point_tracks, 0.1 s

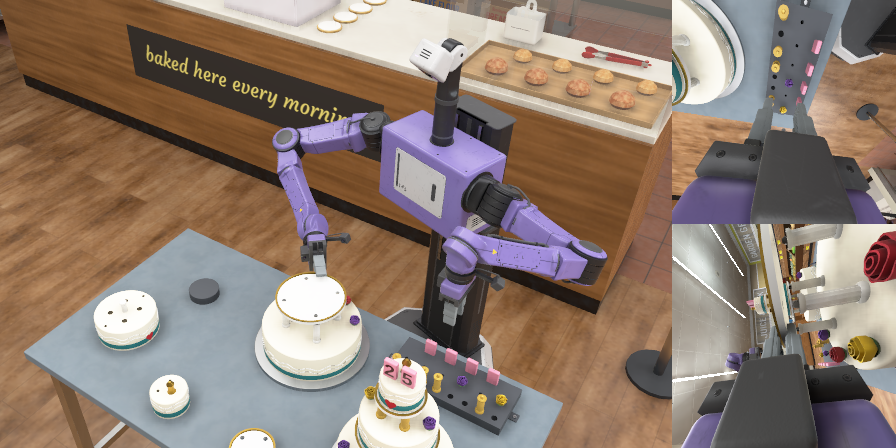R -40 140 1910, 13 62 -78, -1 78 62, 11. L 279 214 1673, -1 79 62, 55 -51 66, 32. Base. Camera 2202, 1 -79 -62
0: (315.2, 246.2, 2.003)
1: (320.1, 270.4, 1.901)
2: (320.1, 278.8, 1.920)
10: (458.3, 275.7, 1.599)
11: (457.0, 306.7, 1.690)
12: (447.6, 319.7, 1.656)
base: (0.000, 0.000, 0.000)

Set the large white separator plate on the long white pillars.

0: (315.3, 246.7, 2.005)
1: (320.2, 272.1, 1.905)
2: (320.3, 277.6, 1.917)
10: (458.3, 275.6, 1.599)
11: (457.0, 306.6, 1.690)
12: (447.6, 319.6, 1.656)
